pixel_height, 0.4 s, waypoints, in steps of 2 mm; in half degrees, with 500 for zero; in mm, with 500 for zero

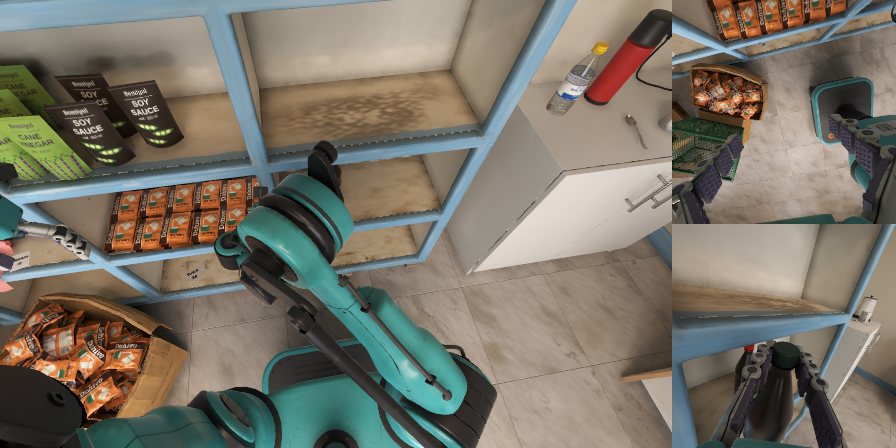R -64 638 500, 59 11 80, 80 0 -60, 29. L -503 517 234, 0 100 0, 99 0 16, 116. Camera 1510, 0 86 51, 100 0 0

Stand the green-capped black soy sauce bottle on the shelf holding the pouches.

R261152506501468500472 L048259497500500500500
